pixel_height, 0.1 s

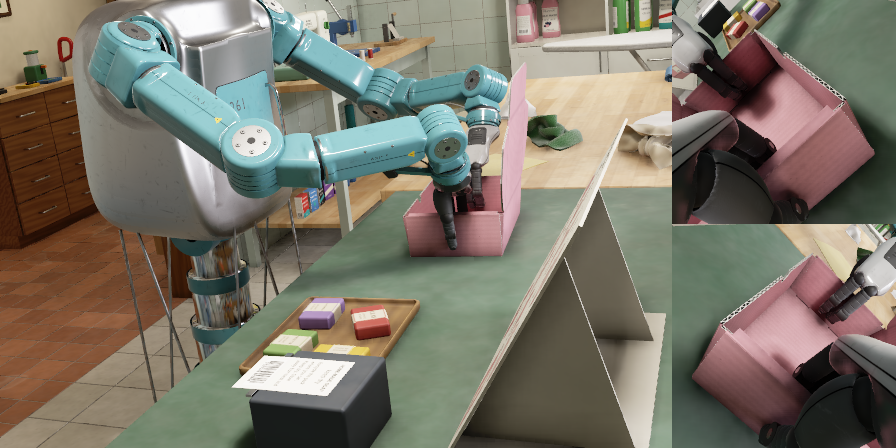R 138 472 1384, -2 100 -6, 32 6 95, 5, tips 16 37 123, 21 57 124, 5 57 123. L 210 472 1604, 2 100 6, 31 -6 95, 5, tips 16 -38 123, 22 -58 124, 4 -58 123. Base. Camera 501, -4 29 96, 99 13 0

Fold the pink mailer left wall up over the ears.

R454240026501500499501t500499500i500501500m500501500 L476200027499500501501t500500500i500498500m500499500 B500500500
